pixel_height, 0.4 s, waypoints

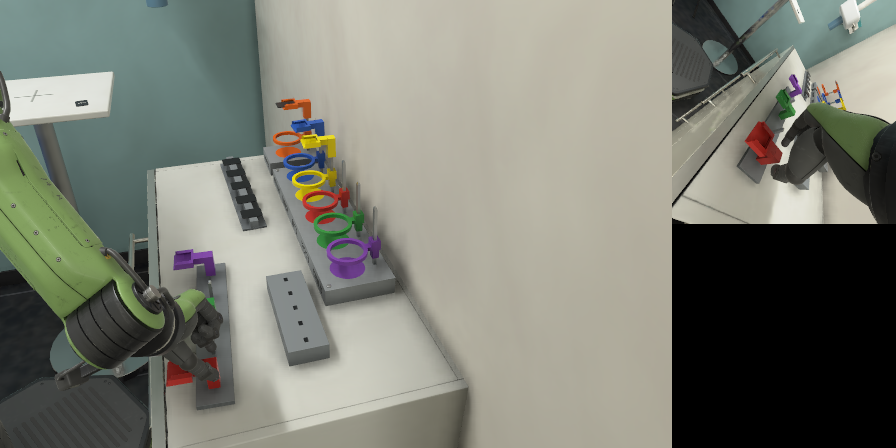R -166 542 517, 41 90 13, -23 -4 97, 20, tips 15 23 124, 15 71 125, 6 44 74, -10 40 66. Base. Camera 602, 0 54 84, 100 0 0

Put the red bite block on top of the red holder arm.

R210366042497504497493t500504500i500495500m500500500r500500499 B500500500
